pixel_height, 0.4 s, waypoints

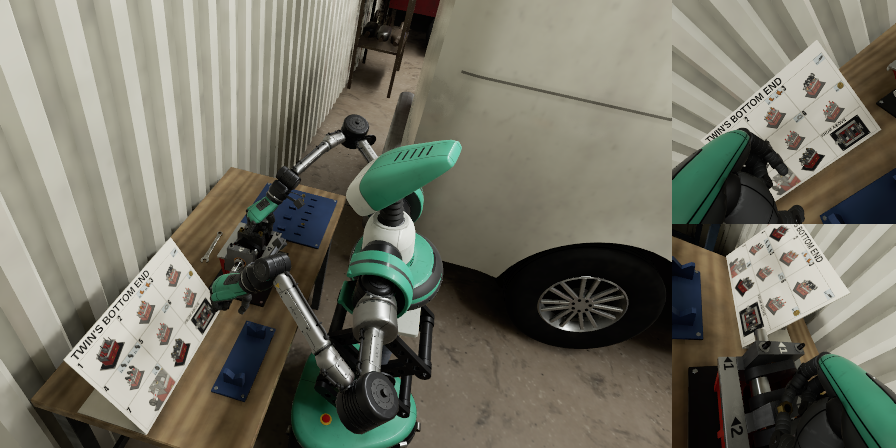R -121 936 1028, 0 100 0, -81 0 -58, 0, tips 17 35 106, 19 57 107, 6 44 65, -9 40 58, -21 41 53. L -140 830 645, 0 100 -1, 97 -1 -24, 22, tips 15 -21 124, 15 -72 125, 6 -43 74, -10 -40 66, -21 -39 60. Base. Camera 1112, 9 63 77, 99 -14 0

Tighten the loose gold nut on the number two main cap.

R259235176500585500500t502515492i503485491m500501497r499501499l500501499 L230306282t500500500i500500500m500500499r500500500l500500500 B500500500
